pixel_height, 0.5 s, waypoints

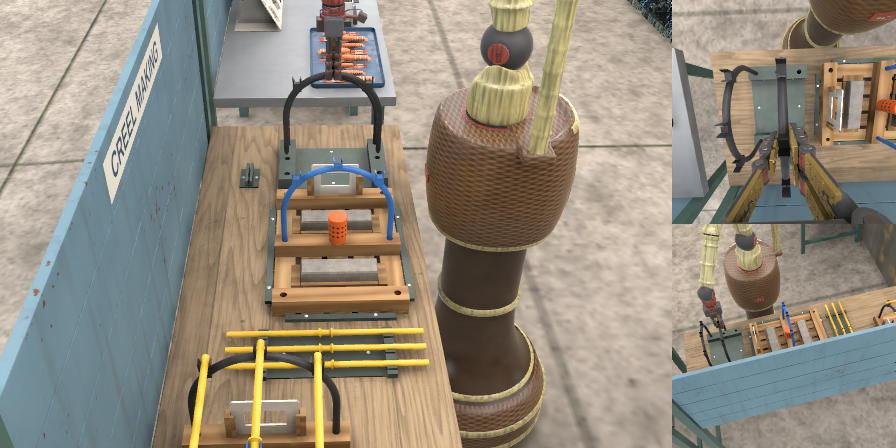R 0 973 1972, 0 100 0, 5 0 -100, 15. Base. Camera 1324, 1 61 79, 100 -1 0

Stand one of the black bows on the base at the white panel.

R334106338500501500485 B500500500
